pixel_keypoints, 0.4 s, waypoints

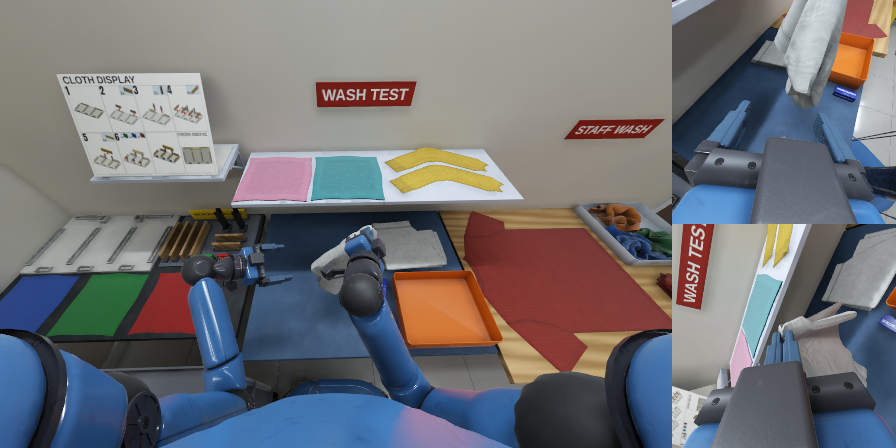R 82 27 596, 16 -44 88, 55 78 29, 5. L -162 119 690, 76 3 65, 36 82 -45, 92. Base. Head 0 50. Camera 1688, 0 -64 -77

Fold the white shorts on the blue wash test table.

R527553499528510501531517497 L408557541451579513445533525 B500500500
